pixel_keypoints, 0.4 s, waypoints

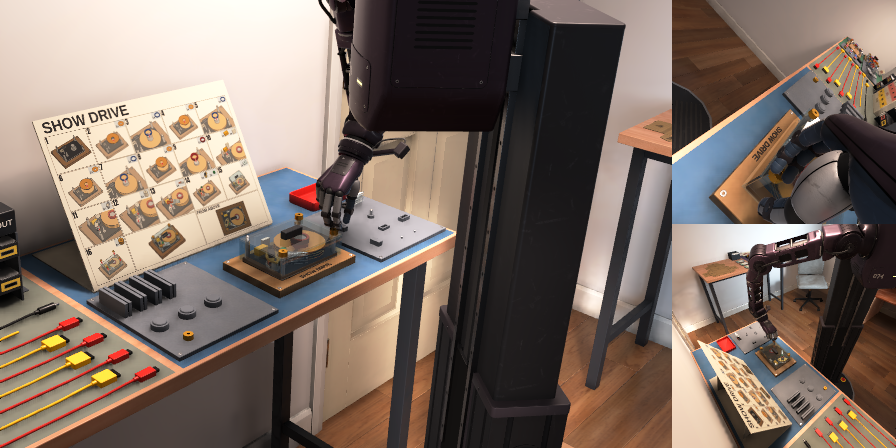R 8 -5 1638, -6 91 42, -57 32 -76, 20, tips 13 21 105, 20 54 104, 5 54 104, -8 33 55, -18 33 50. Base. Camera 754, 6 -91 -41

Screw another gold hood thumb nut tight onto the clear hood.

R511412499518500497496506502t500500500i500504502m501505502r500500500l500500500 B500500500
